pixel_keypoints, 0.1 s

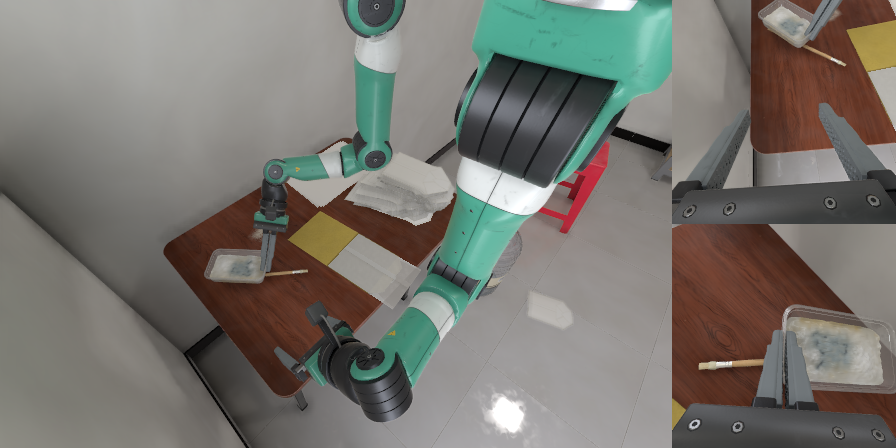R -182 109 809, -15 98 15, -99 -14 -7, 2. L -67 207 580, -49 8 87, 71 -54 45, 80. Base. Camera 1456, -2 -66 -75

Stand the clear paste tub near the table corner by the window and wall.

R420476536415541537410539539 L494692500
